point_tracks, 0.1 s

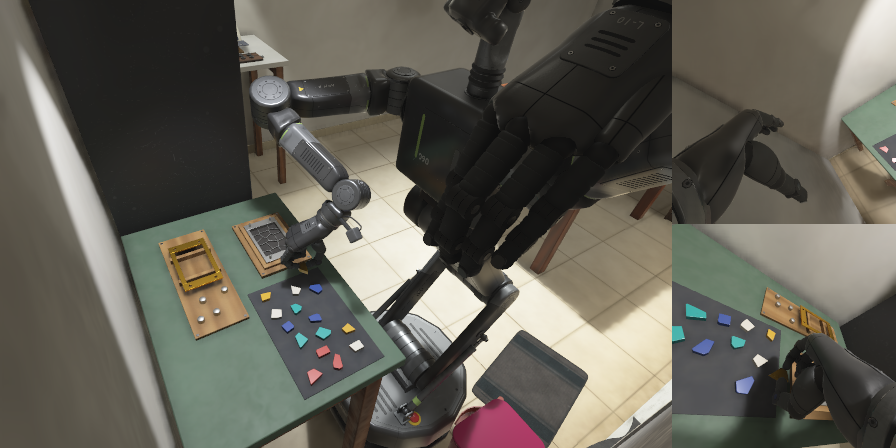R -81 104 966, -9 76 64, -97 8 -24, 6, tips 18 31 107, 18 61 109, 6 44 64, -10 42 58, -22 41 52. L 122 -9 296, -6 76 65, 85 -30 43, 96, tips 15 12 123, 21 -106 124, 4 -106 125, -13 -107 122, -28 -104 102. Base. Camera 756, 6 -76 -65
0: (303.1, 228.6, 0.889)
1: (306.4, 265.7, 0.969)
2: (295.6, 266.9, 0.963)
3: (0.018, 0.031, 0.107)
4: (0.018, 0.061, 0.109)
5: (0.006, 0.044, 0.064)
6: (-0.010, 0.042, 0.058)
7: (-0.022, 0.041, 0.052)
10: (574.0, 37.8, 0.218)
11: (550.5, 189.4, 0.321)
12: (442.4, 235.1, 0.271)
13: (0.015, 0.012, 0.123)
14: (0.021, -0.106, 0.124)
15: (0.004, -0.106, 0.125)
16: (-0.013, -0.107, 0.122)
17: (-0.028, -0.104, 0.102)
base: (0.000, 0.000, 0.000)

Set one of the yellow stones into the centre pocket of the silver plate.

0: (290.1, 214.6, 0.923)
1: (293.3, 251.3, 1.003)
2: (285.4, 252.8, 0.997)
3: (0.018, 0.034, 0.105)
4: (0.019, 0.057, 0.107)
5: (0.006, 0.045, 0.064)
7: (-0.021, 0.040, 0.053)
10: (575.2, 38.7, 0.217)
11: (551.3, 190.1, 0.320)
12: (443.3, 236.0, 0.271)
